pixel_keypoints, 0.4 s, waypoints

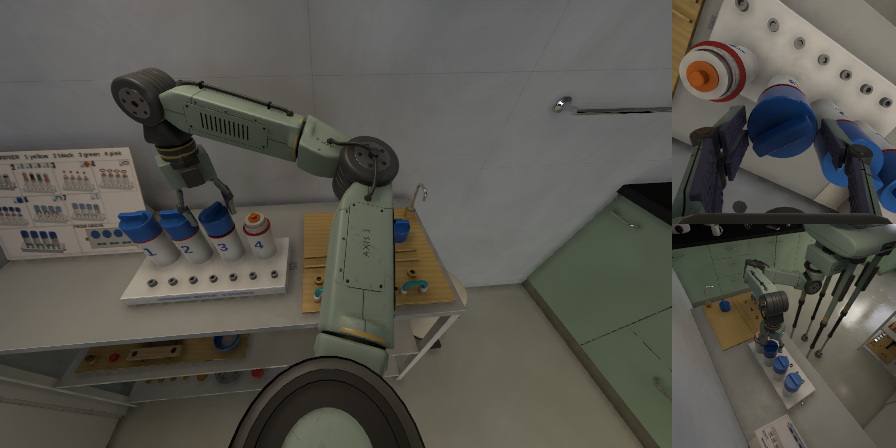R -294 -29 529, 0 71 71, -81 41 -41, 73. Base. Head -5 45. Camera 547, 0 -71 -71

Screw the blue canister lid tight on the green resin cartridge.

R352413500386474483366486518 B500500500
